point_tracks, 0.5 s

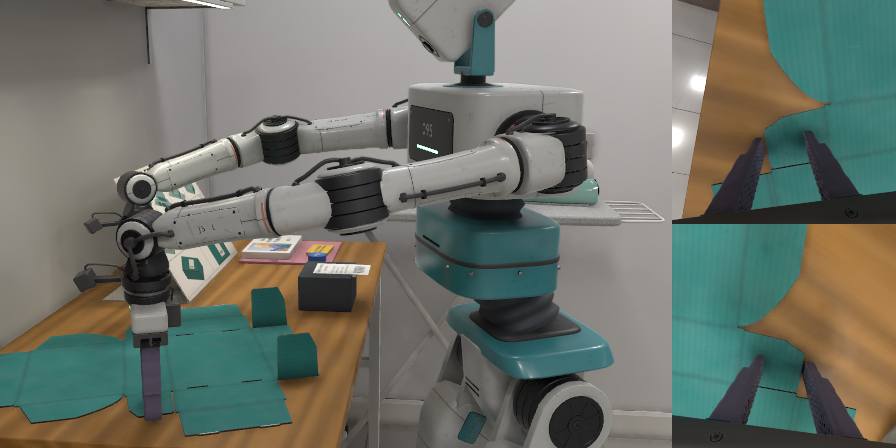R -368 188 1506, 2 99 14, -27 -13 95, 50. L -273 263 1163, -3 96 29, -27 -28 92, 50. Base. Camera 519, 0 -98 -21
0: (139.7, 259.6, 1.489)
1: (143.7, 325.7, 1.472)
2: (142.5, 316.5, 1.539)
10: (147.7, 325.6, 1.128)
11: (149.7, 388.7, 1.195)
12: (152.2, 412.1, 1.131)
base: (0.000, 0.000, 0.000)

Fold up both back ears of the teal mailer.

0: (139.2, 253.8, 1.479)
1: (143.3, 320.2, 1.461)
2: (142.3, 312.0, 1.527)
10: (147.1, 315.1, 1.134)
11: (149.5, 377.7, 1.202)
12: (151.8, 400.7, 1.138)
